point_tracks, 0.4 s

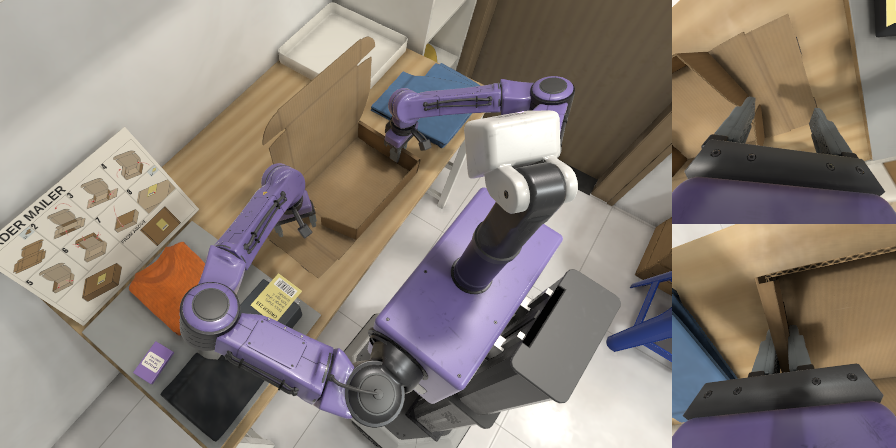R 184 -209 1310, 1 46 89, -65 68 -34, 17. L -103 4 1126, 5 43 90, -95 29 -8, 77. Base. Camera 1867, -1 -46 -89
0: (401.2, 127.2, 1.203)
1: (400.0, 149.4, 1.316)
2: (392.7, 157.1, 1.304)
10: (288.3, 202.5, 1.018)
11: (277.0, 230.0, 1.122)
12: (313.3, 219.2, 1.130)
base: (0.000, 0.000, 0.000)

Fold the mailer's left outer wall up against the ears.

0: (401.0, 129.7, 1.213)
1: (398.3, 153.4, 1.323)
2: (394.3, 157.5, 1.316)
10: (284.8, 214.3, 1.041)
11: (279.5, 245.3, 1.139)
12: (304.7, 222.7, 1.162)
